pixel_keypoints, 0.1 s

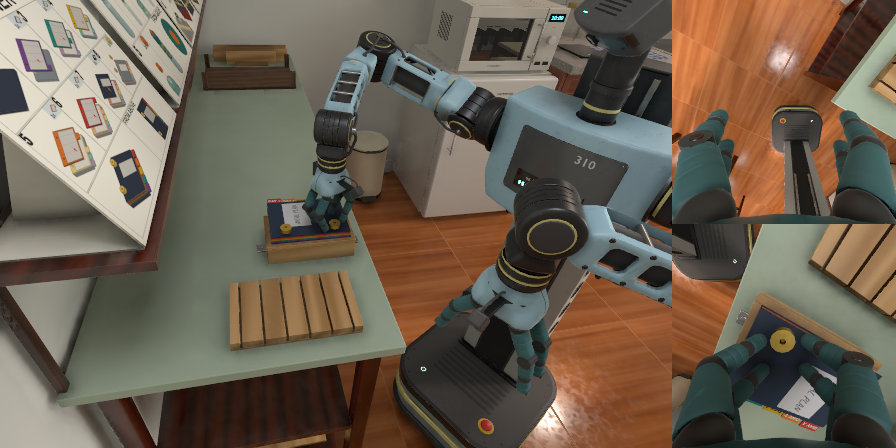R -17 -14 917, -6 78 62, -74 39 -55, 35, tips 19 -25 131, 19 25 131, -19 25 131, -19 -25 131. L 212 166 562, -5 78 62, -65 -50 57, 112, tips 19 66 131, 19 -66 131, -19 -66 131, -19 66 131. Base. Camera 1449, 6 -78 -62

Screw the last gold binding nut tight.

R494422500499484498484495502t500502500i500498500m500498500r500501500 L678587500612631500693726500 B500500500
